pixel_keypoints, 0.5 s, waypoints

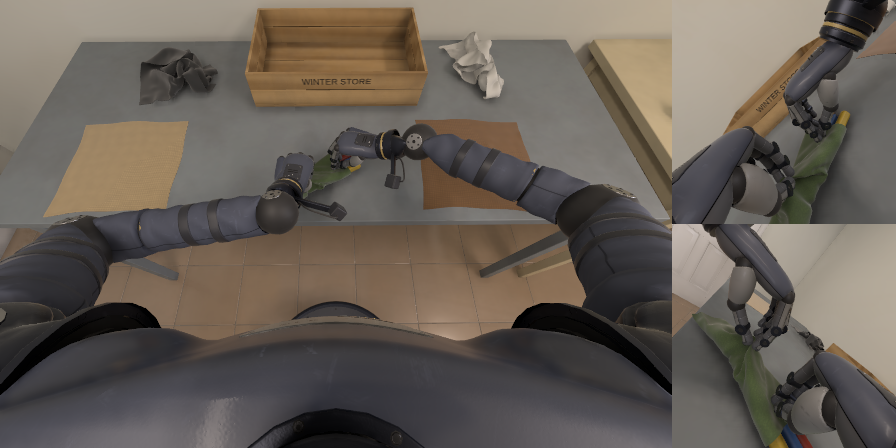R 2 -154 687, -38 25 89, -87 -43 -25, 0, tips 15 45 123, 22 51 126, 4 49 125, -13 47 122, -28 49 109. L -72 -108 641, -2 6 100, -14 99 -7, 0, tips 16 -43 122, 21 -57 124, 4 -57 124, -13 -54 122, -27 -56 109. Base. Head 0 66. Camera 596, 0 -41 -91

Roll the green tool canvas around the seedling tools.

R521376502503414501497408501t502508497i499492497m500497499r500500500l500500500 L463410498468439498469423499t500497499i500503499m500500500r500500500l500500500 B500500500
